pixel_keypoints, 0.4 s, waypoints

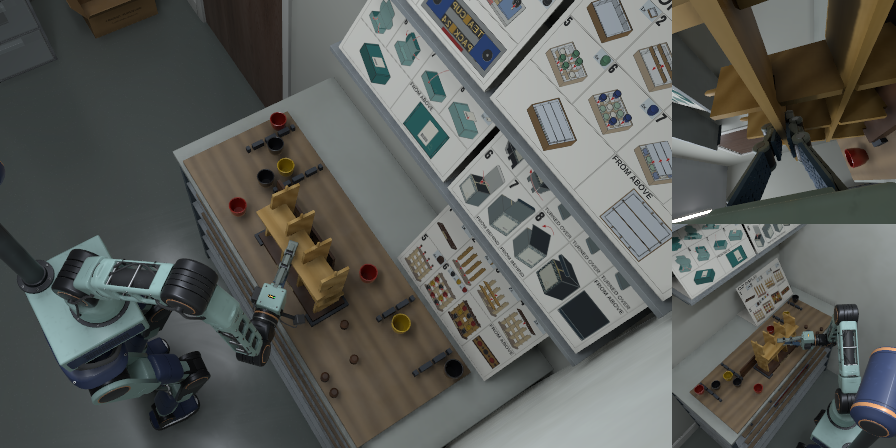R -115 67 1681, 30 -85 42, -9 42 90, 7. Base. Camera 1744, 7 -42 -90

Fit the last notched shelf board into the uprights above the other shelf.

R436601501451538504452543499 B500500500
